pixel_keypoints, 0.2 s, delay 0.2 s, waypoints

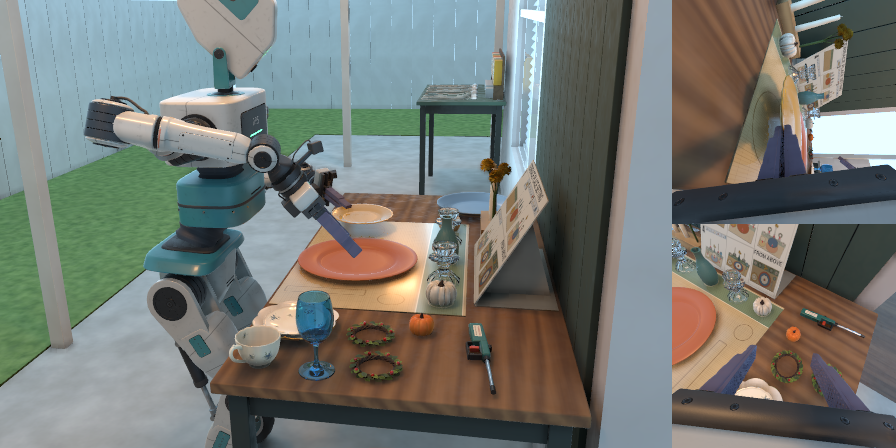R 25 37 1393, 64 67 37, 23 30 -93, 92. L 35 -55 2191, 58 48 -66, 14 -85 -50, 3. Base. Camera 679, -3 -95 -31

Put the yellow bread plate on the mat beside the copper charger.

R474466499 L485451498505473498505479496 B500500500
